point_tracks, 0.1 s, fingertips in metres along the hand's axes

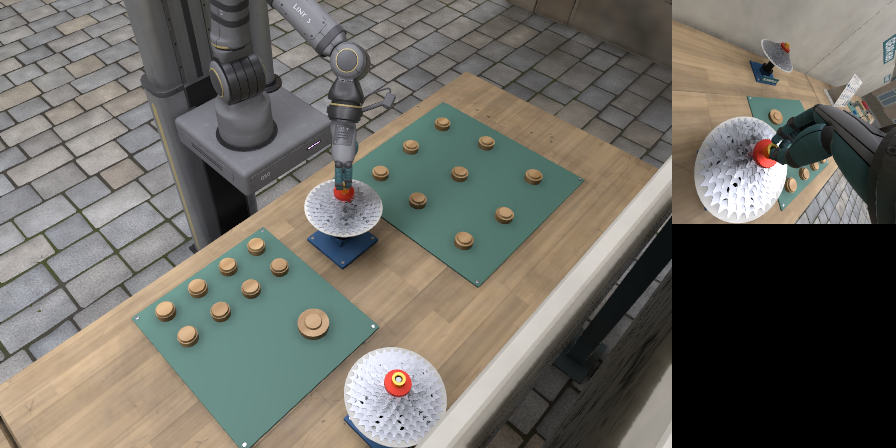R 17 -84 999, -1 65 76, -18 75 -64, 6, tips 12 30 105, 20 48 106, 6 49 105. Base. Camera 892, 1 -64 -77
0: (345.7, 130.3, 0.907)
1: (345.3, 174.6, 1.007)
2: (343.0, 184.1, 0.990)
3 thumb: (0.012, 0.030, 0.105)
4 index: (0.020, 0.048, 0.106)
5 middle: (0.006, 0.049, 0.105)
base: (0.000, 0.000, 0.000)

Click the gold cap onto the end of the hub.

0: (345.7, 131.3, 0.908)
1: (345.0, 176.6, 1.006)
2: (343.3, 183.8, 0.994)
3 thumb: (0.013, 0.031, 0.105)
4 index: (0.020, 0.047, 0.106)
5 middle: (0.006, 0.047, 0.105)
